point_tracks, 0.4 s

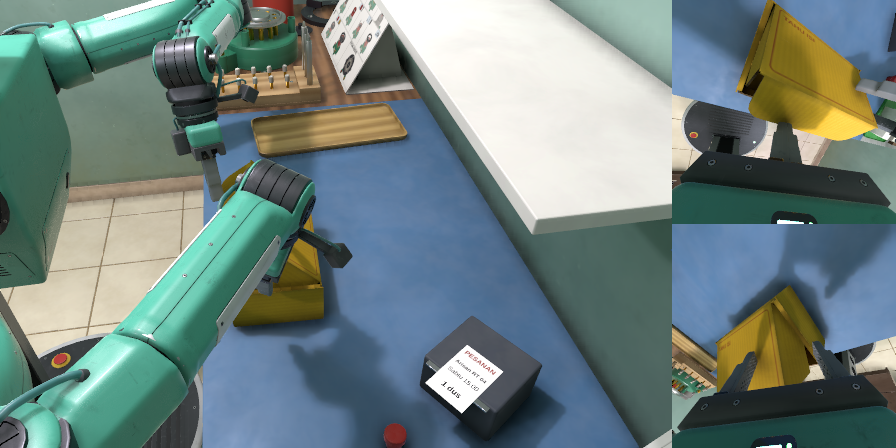R -88 56 825, -9 42 90, -33 85 -42, 82. L -196 -51 906, 14 90 41, 37 33 -87, 0. Base. Camera 706, 1 -76 -65
0: (275.8, 227.3, 0.716)
1: (288.7, 231.1, 0.846)
2: (263.2, 290.8, 0.803)
10: (197.6, 120.2, 0.858)
11: (216.5, 193.5, 0.898)
12: (214.4, 190.0, 0.915)
base: (0.000, 0.000, 0.000)

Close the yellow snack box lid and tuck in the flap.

0: (274.9, 228.0, 0.717)
1: (287.8, 231.8, 0.847)
2: (262.4, 291.4, 0.804)
10: (206.9, 146.7, 0.849)
11: (231.1, 218.0, 0.891)
12: (229.2, 214.0, 0.908)
